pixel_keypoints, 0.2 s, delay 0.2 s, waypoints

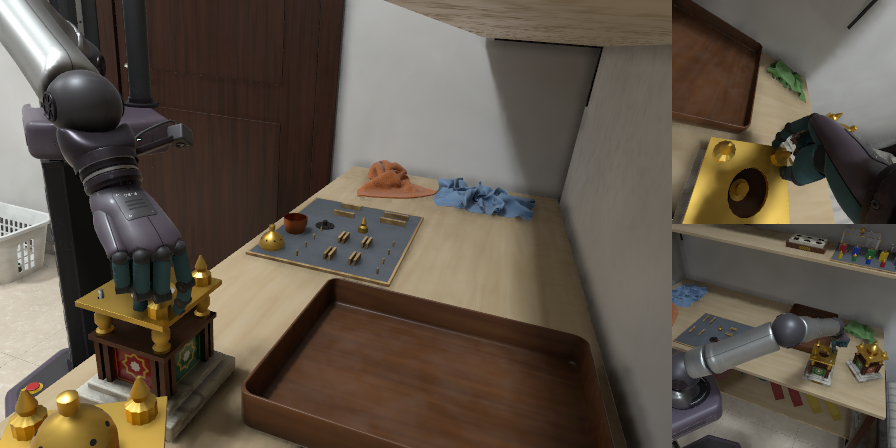R -204 91 554, -8 93 36, 73 30 -61, 9, tips 1 30 124, 30 62 126, 7 45 69, -10 41 62, -21 41 56. Camera 472, 8 -93 -37

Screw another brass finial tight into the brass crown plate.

R318469501319610496328621505t512513499i493486496m500500499r500500499l500500499
